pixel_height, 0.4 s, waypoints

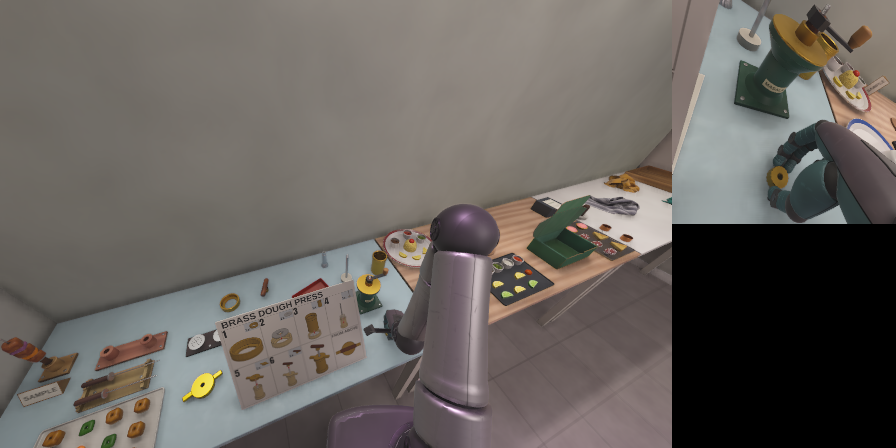R 191 809 379, 0 100 0, 11 0 99, 23, tips 14 27 124, 24 64 125, 6 64 126, -10 43 56, -22 41 51. Base. Camera 825, 0 63 77, 100 0 0

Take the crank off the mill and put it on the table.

R381295143500501500517t501493500i500510500m500510500r500498509l500498508 B500500500
